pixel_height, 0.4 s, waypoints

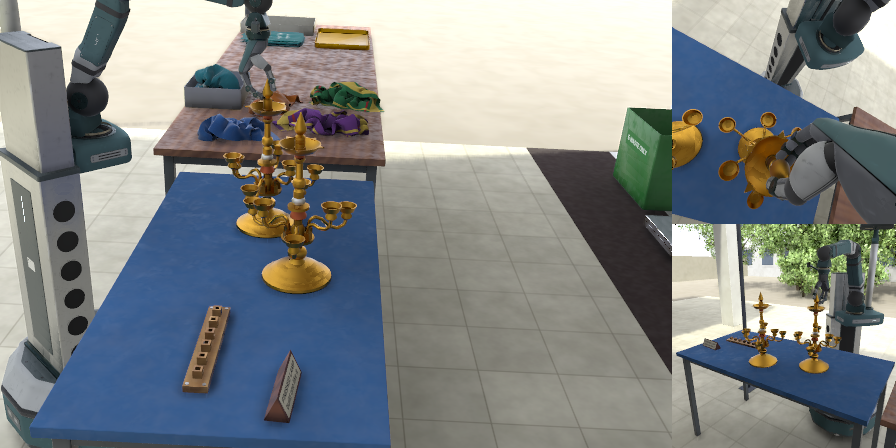R -162 529 1967, 57 80 -20, -75 60 26, 27, tips 15 29 123, 21 69 125, 4 72 126. Base. Camera 931, 2 42 91, 100 -4 0

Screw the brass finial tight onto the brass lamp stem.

R266089402500558500484t501508498i500493498m501494498 B500500500
